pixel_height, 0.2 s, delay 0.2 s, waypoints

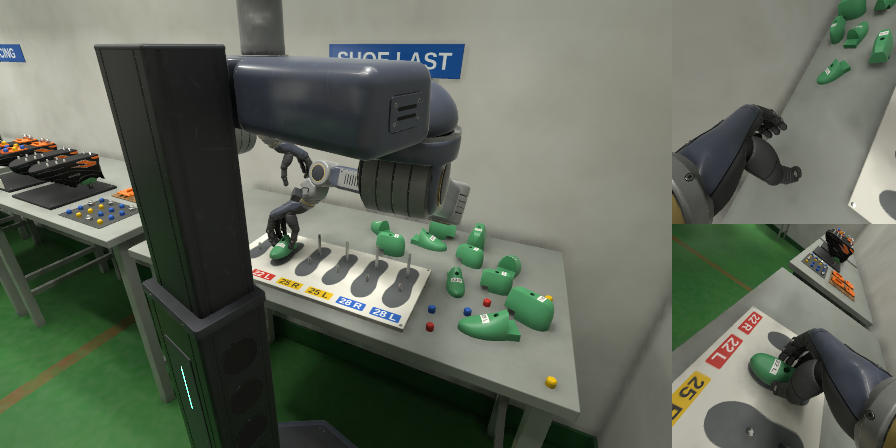R -146 489 858, -6 99 -14, -92 0 40, 33, tips 15 23 124, 21 71 125, 4 70 125, -13 66 122, -28 67 109. L -123 388 1091, 0 100 0, -88 0 -48, 64, tips 15 -8 124, 21 -87 126, 4 -86 125, -12 -87 122, -28 -89 109. Base. Camera 545, 0 45 89, 100 0 0

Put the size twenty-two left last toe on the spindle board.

R282245045500502500484t502522494i500486497m500494498r500500500l500500500 L297179157501499500501t500500500i500500500m500500500r500500500l500499500 B500500500
